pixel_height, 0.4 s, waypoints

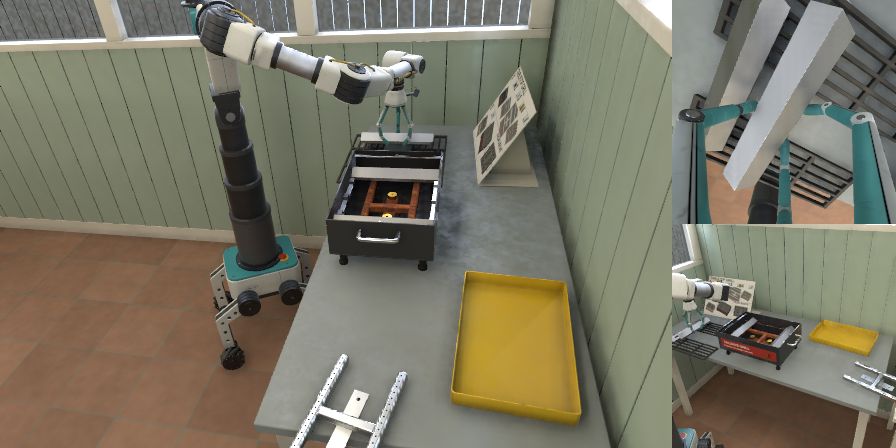R 154 848 1746, -1 100 1, -22 1 -98, 67, tips 0 -48 199, 30 19 199, -30 19 199. Base. Camera 908, -5 57 82, 100 9 0

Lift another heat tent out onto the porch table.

R395147027500500499484t500523497i496484498m505483497 B500500500
